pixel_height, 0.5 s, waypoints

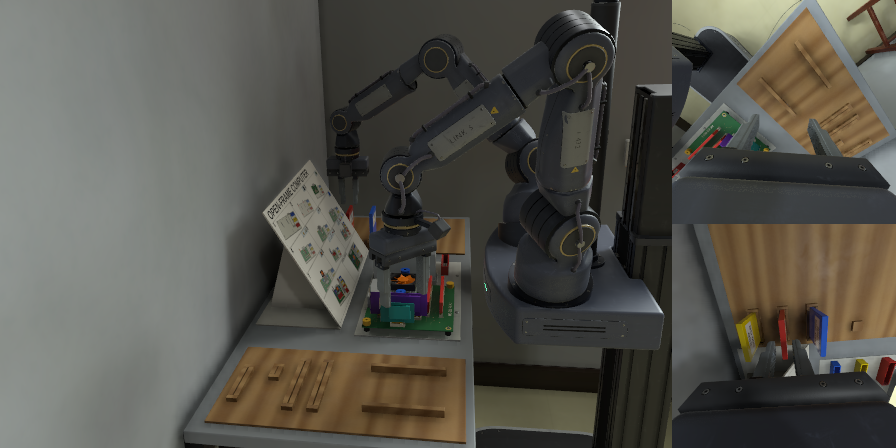R 9 549 1671, 0 100 0, 98 0 -19, 23. L 93 504 993, 0 100 0, -85 0 -53, 70. Base. Camera 679, -2 35 94, 100 5 0

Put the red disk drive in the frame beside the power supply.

R348213088499501499500 L403292175
